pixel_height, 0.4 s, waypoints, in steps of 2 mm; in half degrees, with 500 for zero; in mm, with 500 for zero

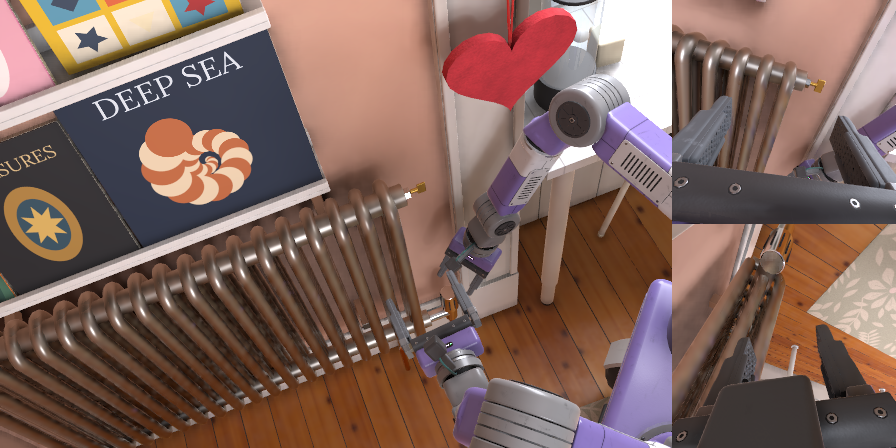R -14 1457 688, -37 92 -14, 79 24 -56, 60. L -67 1102 497, -33 8 94, 93 -10 34, 94. Camera 1972, -16 85 50, 98 18 0

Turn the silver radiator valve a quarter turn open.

R451289216541469474500 L422294435500500500500
